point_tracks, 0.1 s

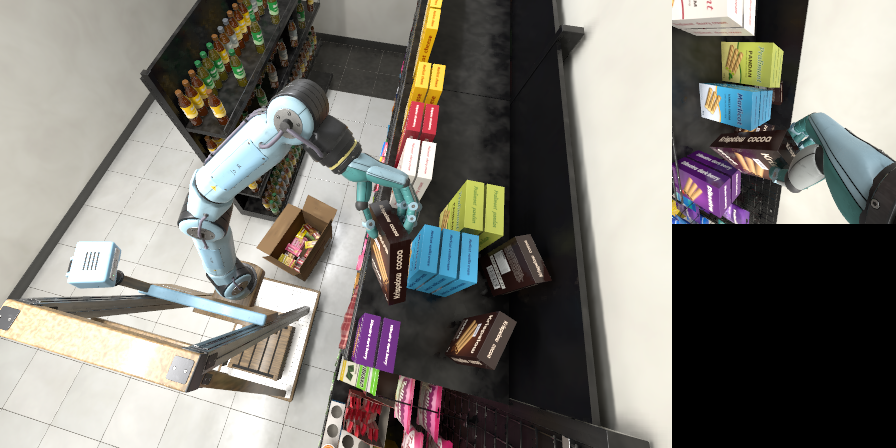R 91 6 488, 18 94 28, 96 -23 14, 30, tips 16 22 124, 20 67 126, 4 67 125, -13 66 122, -28 65 110. Camera 2352, -1 -40 -92
0: (377.3, 157.0, 0.455)
1: (373.4, 229.5, 0.485)
2: (400.1, 223.0, 0.492)
3: (0.016, 0.022, 0.124)
4: (0.020, 0.067, 0.126)
5: (0.004, 0.067, 0.125)
6: (-0.013, 0.066, 0.122)
7: (-0.028, 0.065, 0.110)

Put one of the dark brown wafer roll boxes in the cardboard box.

0: (363.7, 149.7, 0.507)
1: (358.0, 214.5, 0.539)
2: (374.9, 211.8, 0.548)
3: (0.015, 0.039, 0.120)
4: (0.020, 0.058, 0.123)
5: (0.004, 0.063, 0.124)
6: (-0.013, 0.064, 0.121)
7: (-0.028, 0.064, 0.109)
